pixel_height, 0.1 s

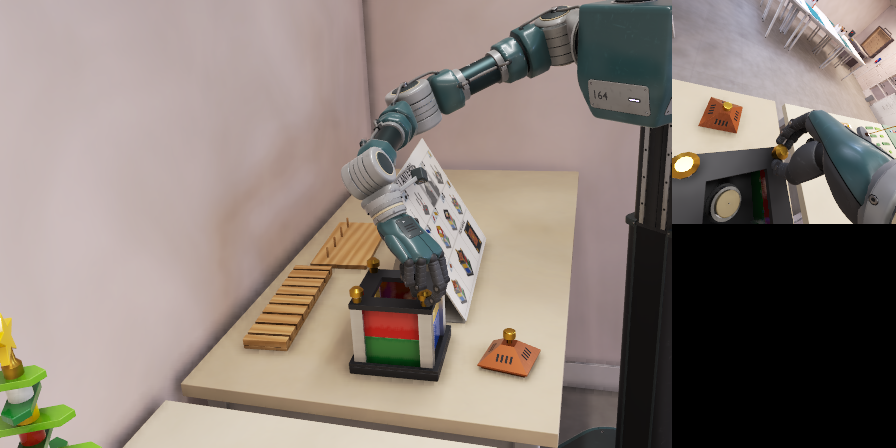R 100 553 1067, 0 100 0, 62 0 -78, 23, tips 15 28 125, 24 67 125, 6 66 125, -10 40 66, -21 39 59. Base. Camera 714, -3 36 93, 100 9 0

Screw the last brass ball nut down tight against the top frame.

R423293160500447500482t500505500i500496500m500496500r500500500l500500500 B500500500
